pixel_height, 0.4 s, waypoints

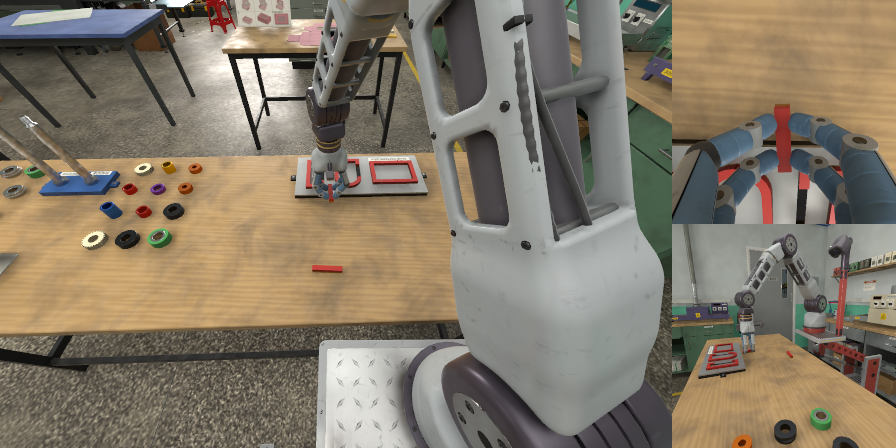R -16 501 504, 1 100 -1, -100 1 -7, 8, tips 18 -13 146, 18 11 146, -18 12 146, -18 -12 147. Base. Head 0 53. Camera 566, 0 80 60, 100 0 0

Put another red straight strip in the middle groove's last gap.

R350169063501503499492t500510496i500484493m500483492r500517492 B500500500 E499500
